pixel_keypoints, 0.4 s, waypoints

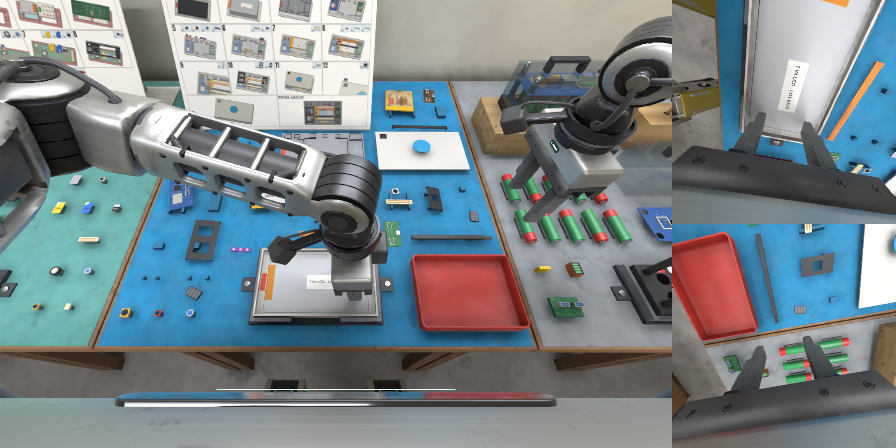R 290 -39 452, -1 53 85, -5 -85 53, 52. L 29 81 463, 9 53 85, 1 -85 53, 50. Base. Head 0 58. Camera 473, 0 -53 -85

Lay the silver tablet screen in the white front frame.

L478523506484547505482610506 B500500500 E500499
